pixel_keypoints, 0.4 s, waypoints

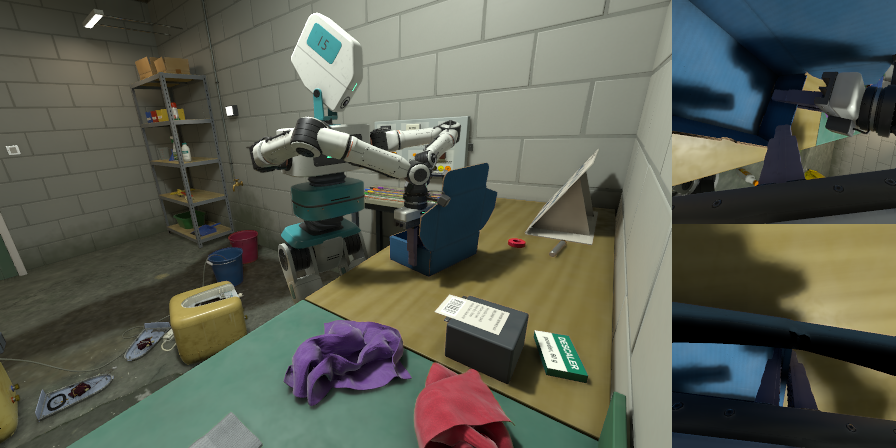R 235 107 895, 7 95 31, -82 23 -52, 9. L 236 -6 959, -31 85 -42, -21 -49 -84, 0. Base. Camera 437, -6 -94 -32

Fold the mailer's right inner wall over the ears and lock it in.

R578498501580553499575556504 L572466481564507470563512470 B500500500
